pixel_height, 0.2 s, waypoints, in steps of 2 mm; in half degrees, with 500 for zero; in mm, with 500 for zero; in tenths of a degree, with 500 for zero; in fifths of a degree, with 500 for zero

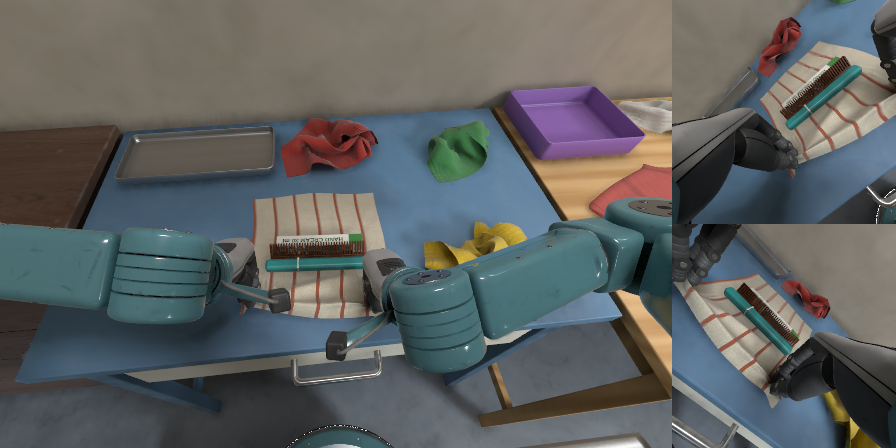R 60 458 186, 0 100 -4, -10 4 99, 0, tips 15 38 126, 22 49 125, 4 47 126. L -128 437 184, 2 99 -17, 10 -17 -98, 0, tips 17 -40 126, 24 -51 126, 4 -47 125. Base. Head -6 54. Camera 1261, 0 81 58, 100 0 0

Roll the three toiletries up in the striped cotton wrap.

R375292406493500499500t502515496i499494498m500497499 L248295412t500479492i496514494m500506497 B500500500 E501500
